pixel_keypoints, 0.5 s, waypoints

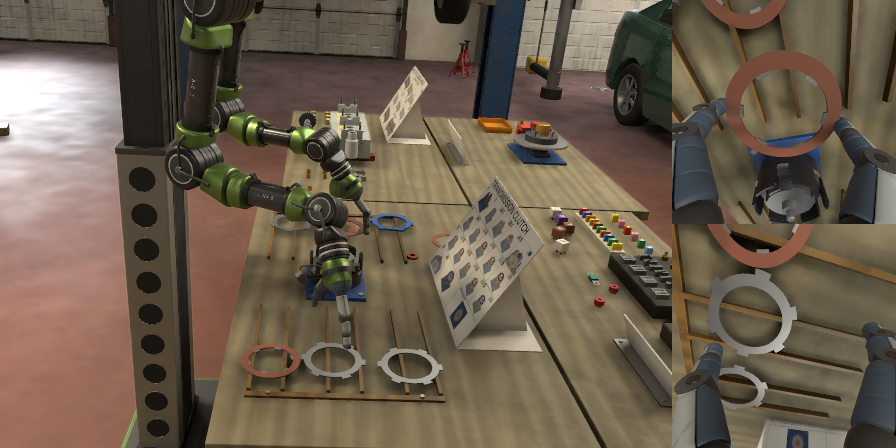R -6 208 1431, -5 92 39, -36 -38 85, 126, tips 0 -78 144, 12 88 140, -12 104 128. L 21 7 1860, -5 92 40, 96 15 -23, 126, tips 0 64 145, 12 -66 146, -12 -104 128. Base. Camera 1650, 5 -92 -40

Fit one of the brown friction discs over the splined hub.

R499570500t500500500i500500499m500500500 L505441431527515428478498437t500493501i500518503m500500500 B500500500
